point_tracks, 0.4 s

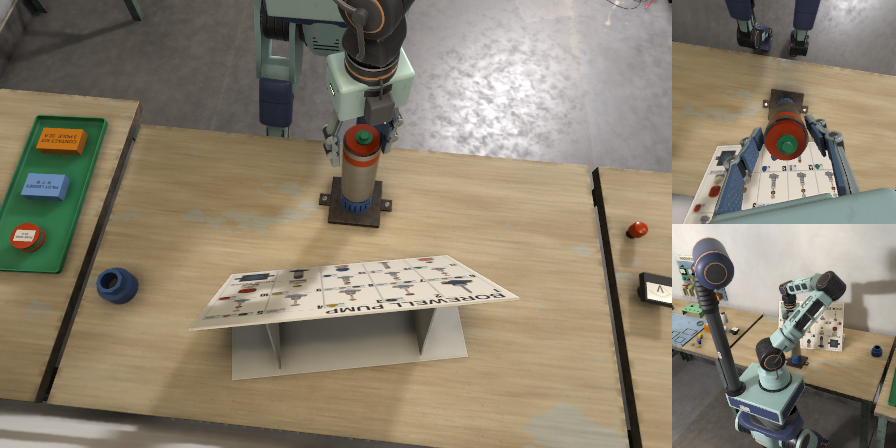R 38 -120 692, -2 39 92, 95 -27 14, 73. Base. Camera 784, 1 -40 -92
0: (365.5, 96.7, 0.581)
1: (331.0, 153.9, 0.685)
2: (386.5, 139.3, 0.698)
base: (0.000, 0.000, 0.000)

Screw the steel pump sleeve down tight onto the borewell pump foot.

0: (365.9, 96.3, 0.581)
1: (331.7, 154.6, 0.685)
2: (386.5, 138.3, 0.699)
